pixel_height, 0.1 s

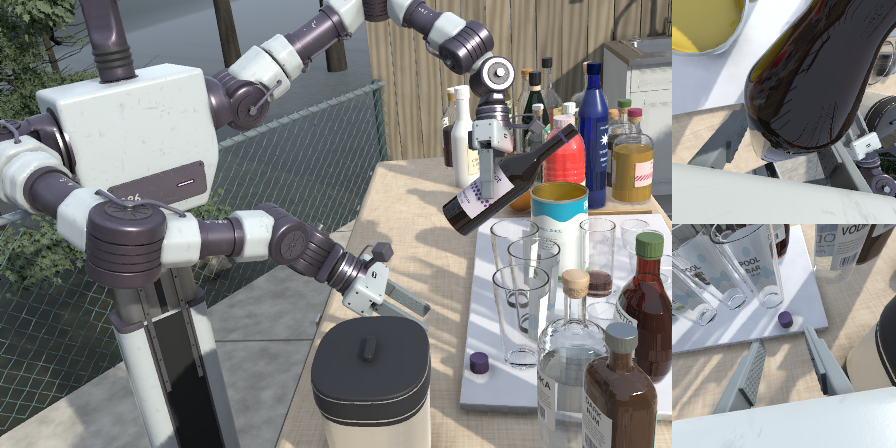R 70 566 896, 77 62 -13, -17 0 -99, 50. L 242 463 1141, -11 91 -41, -47 -41 -78, 72. Camera 678, -5 39 92, 99 13 0

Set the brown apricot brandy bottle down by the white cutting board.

R424320112500500500500 L491194211498501493490
